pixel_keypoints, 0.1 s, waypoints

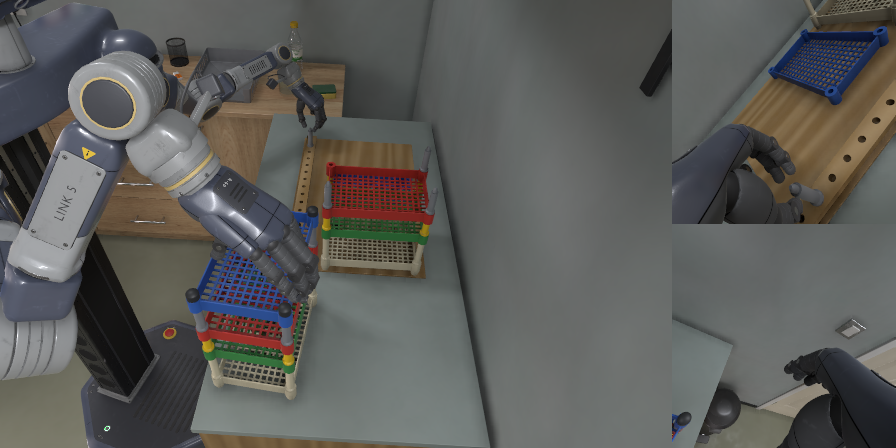R -87 48 542, -4 71 71, 95 24 -18, 96, tips 15 -12 123, 21 106 124, 4 106 125, -13 107 122, -28 104 102. L -86 -327 1514, -4 71 70, -92 -30 25, 23, tips 15 -28 124, 24 -66 125, 6 -65 125, -10 -40 66, -21 -39 60. Base. Camera 945, 4 -71 -71

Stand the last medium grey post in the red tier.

R418444499382540499472577499 L473310508468357507478360508t500496500i500504500m500505500r500500500l500500500 B500500500
